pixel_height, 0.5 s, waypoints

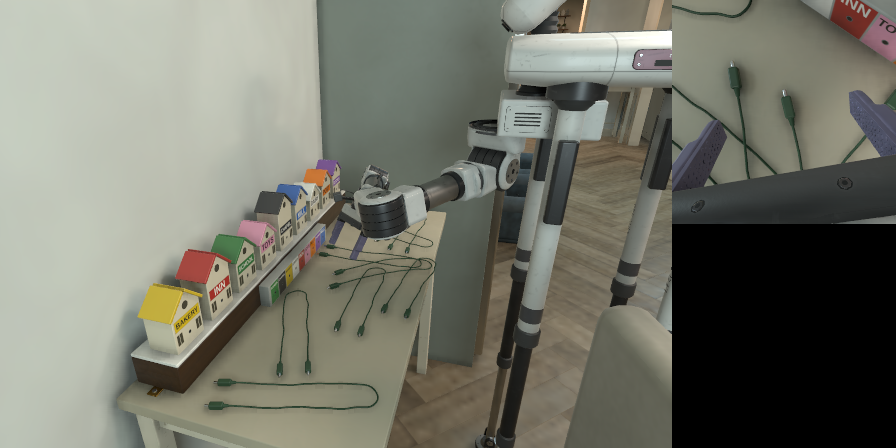R 7 558 1113, -43 87 -25, -50 0 87, 110. Base. Camera 642, -1 40 92, 100 3 0

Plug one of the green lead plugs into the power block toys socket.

R344258045500496500426 B500500500
